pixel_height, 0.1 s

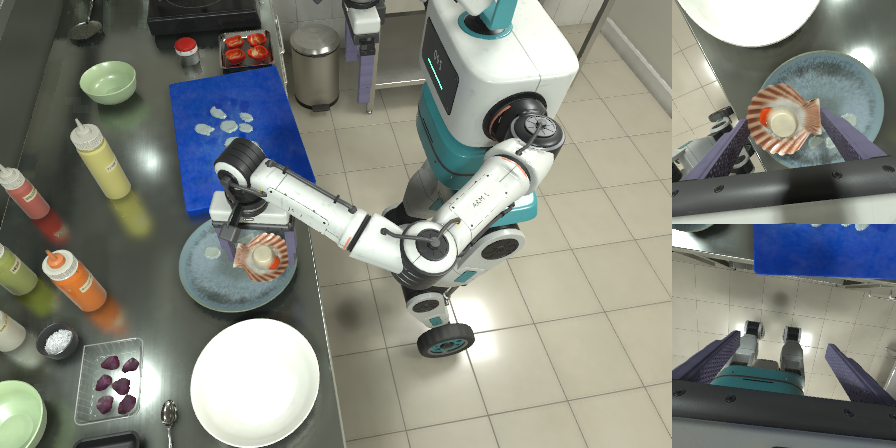R 47 644 827, 0 100 0, -17 0 99, 128. L -140 789 474, 0 100 -1, -100 0 6, 105. Camera 885, 0 82 57, 100 0 0

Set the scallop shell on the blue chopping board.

R356075240 L263231096501496500494
